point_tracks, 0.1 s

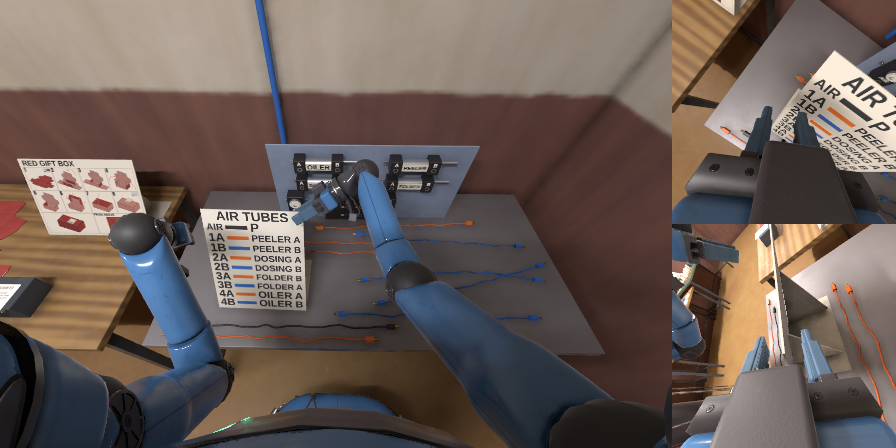R -107 -24 758, -83 50 25, 3 -42 91, 45. L -400 47 677, -22 13 97, 91 -32 26, 32. Base. Camera 1638, 0 -63 -78
0: (332.3, 192.8, 0.727)
1: (296.4, 219.2, 0.728)
2: (299.8, 210.4, 0.787)
10: (161.3, 237.4, 0.561)
11: (191.2, 237.8, 0.684)
12: (170.0, 244.5, 0.670)
base: (0.000, 0.000, 0.000)

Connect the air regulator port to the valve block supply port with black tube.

0: (325.9, 196.9, 0.733)
1: (290.3, 223.1, 0.734)
2: (294.1, 214.0, 0.793)
10: (161.2, 237.3, 0.561)
11: (191.2, 237.8, 0.683)
12: (169.9, 244.4, 0.670)
